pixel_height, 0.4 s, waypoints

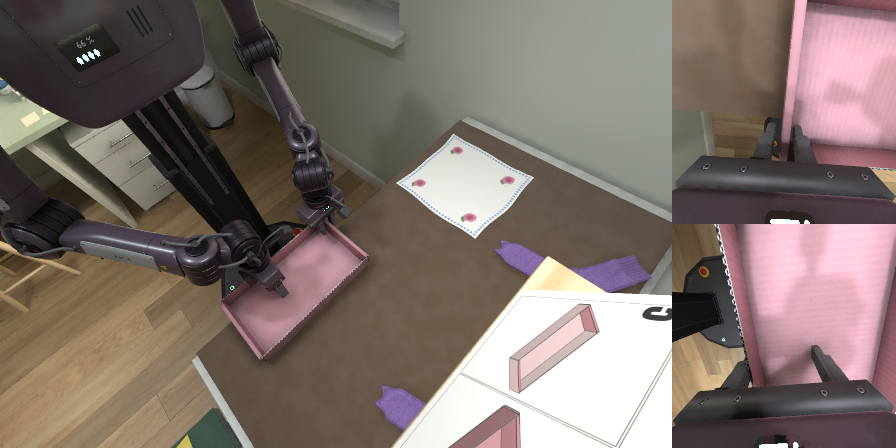R -257 710 291, 0 100 0, 68 0 -73, 77. L -122 707 438, 0 100 -1, -73 0 -69, 24. Base. Camera 736, -12 84 53, 99 14 0

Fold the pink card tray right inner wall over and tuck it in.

R272281017502499503499 L325218070500499500476 B500500500
